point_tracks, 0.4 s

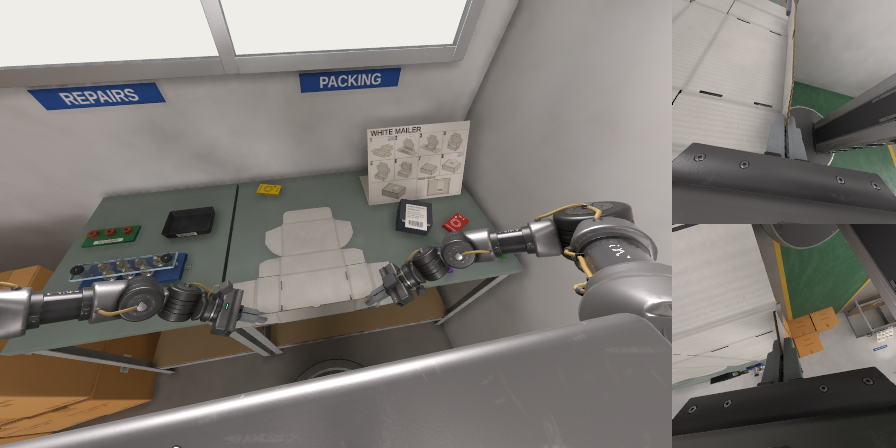R 100 228 669, -75 59 31, 24 68 -70, 2. L -210 267 638, 80 38 47, 8 70 -71, 2. Base. Head -10 52. Camera 714, 0 -61 -79
0: (402.2, 278.8, 0.632)
1: (367.2, 295.9, 0.677)
2: (369.8, 302.7, 0.662)
10: (217.5, 308.1, 0.582)
11: (260.8, 320.7, 0.630)
12: (262.0, 312.9, 0.646)
base: (0.000, 0.000, 0.000)
head: (-0.176, 0.909)

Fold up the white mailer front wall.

0: (395.8, 270.6, 0.647)
1: (364.6, 294.0, 0.679)
2: (368.6, 299.7, 0.668)
10: (222.9, 297.3, 0.599)
11: (261.5, 317.3, 0.637)
12: (264.4, 310.3, 0.649)
